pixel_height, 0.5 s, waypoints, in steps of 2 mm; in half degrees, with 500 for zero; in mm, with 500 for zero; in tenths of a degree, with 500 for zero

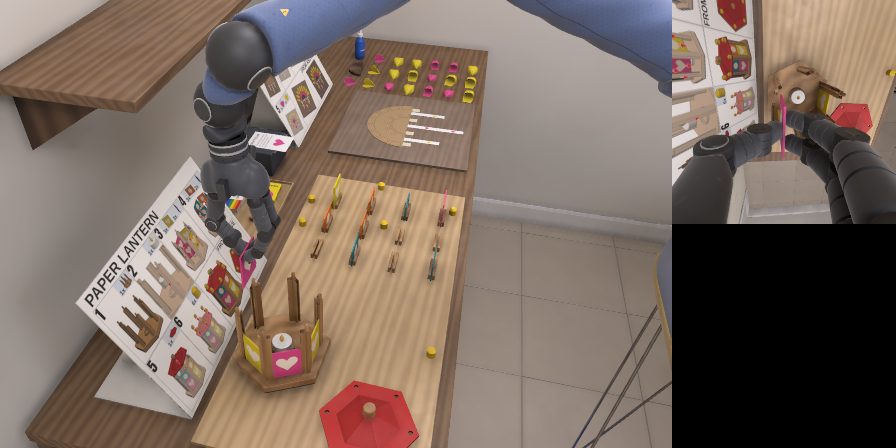R -144 675 748, 7 99 -9, 96 -9 -26, 0, tips 0 -11 176, 15 9 178, -15 10 177. Base. Camera 1742, 1 64 77, 100 -1 0

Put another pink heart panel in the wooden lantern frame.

R244291482507505499500t500512495i500491496m500491496 B500500500
